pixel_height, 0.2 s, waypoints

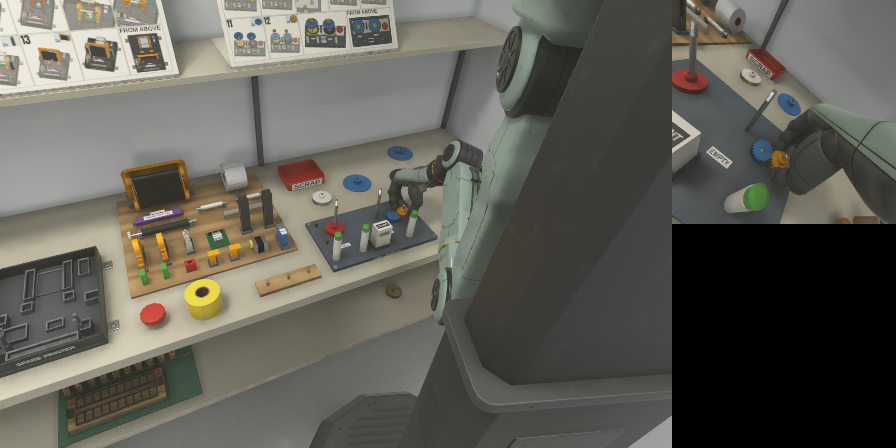R 228 716 875, 0 100 1, -52 0 86, 26, tips 19 34 148, 32 79 150, 8 79 149, -14 51 68. Base. Camera 747, 4 67 75, 100 -6 0

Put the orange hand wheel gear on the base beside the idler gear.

R403208031500500500501t500500500i500501500m500501500r500499500 B500500500
